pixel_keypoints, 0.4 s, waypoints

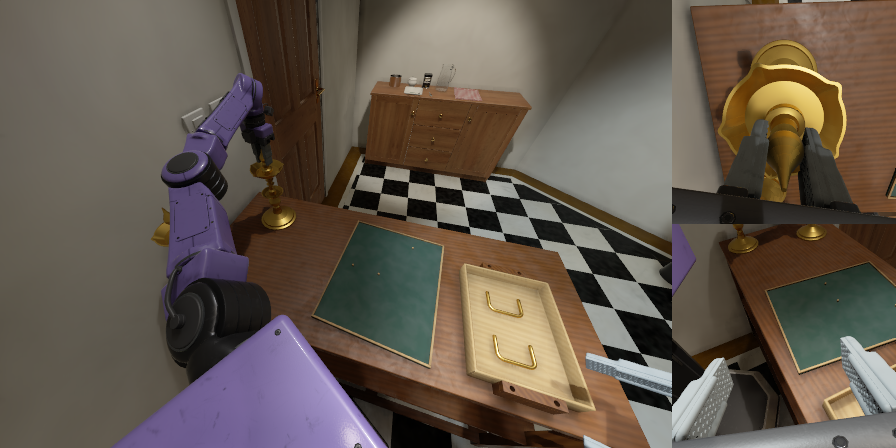R 334 228 285, -65 0 76, 58 -64 50, 94. L -250 -225 780, 0 69 72, 87 35 -34, 29. Base. Head 48 46. Camera 694, 0 -69 -72

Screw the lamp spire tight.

R909876500 L419350500427407494429398507
